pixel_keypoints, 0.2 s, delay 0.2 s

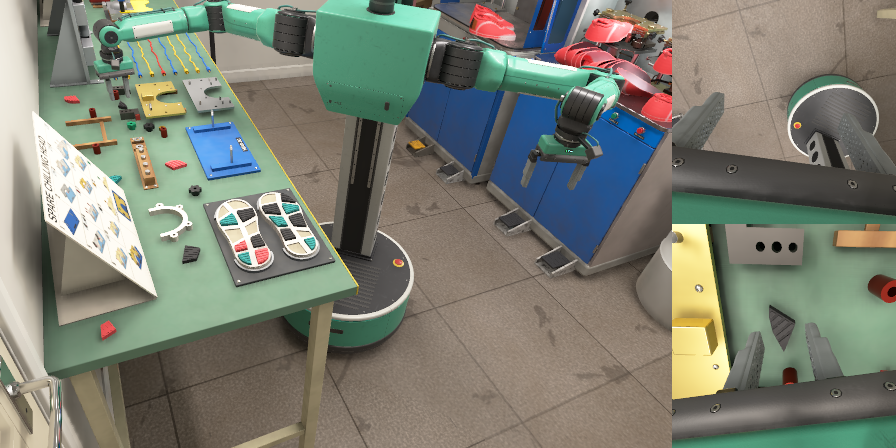R -737 -439 1675, -9 77 63, -80 32 -51, 40. L 528 -103 1222, -9 77 63, -100 -5 -8, 110. Base. Camera 1700, 9 -77 -63

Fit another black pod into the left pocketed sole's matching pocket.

R280266510 L728374500 B500500500
